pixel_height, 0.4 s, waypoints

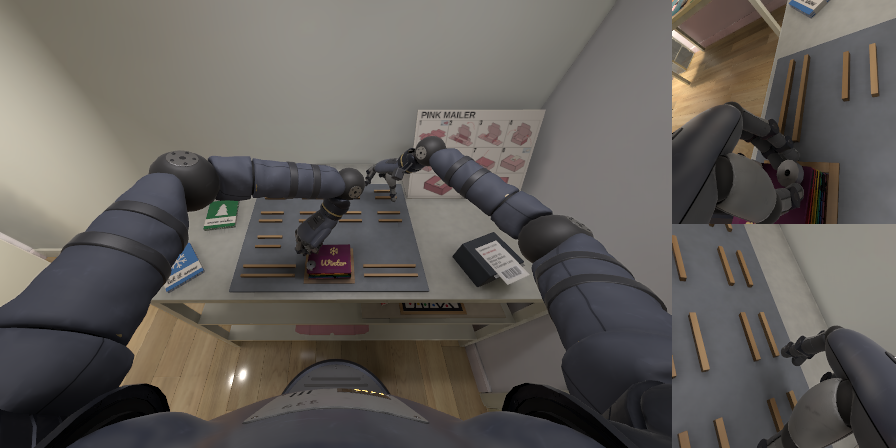R 149 526 556, -2 100 1, -71 -2 71, 95, tips 16 -9 124, 24 102 126, 7 102 126, -10 40 66, -21 39 59. L -67 543 343, 0 100 0, 85 0 53, 19, tips 14 -30 124, 25 -63 126, 6 -64 125, -10 -43 56, -22 -42 51. Base. Head 0 52. Camera 615, 0 79 61, 100 0 0

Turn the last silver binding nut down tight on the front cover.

R379189089500500500499t500500500i500500500m499500500r500500500l500500500 L312245072500469500507t500504500i499495500m500496500r501500500l500500500 E500499
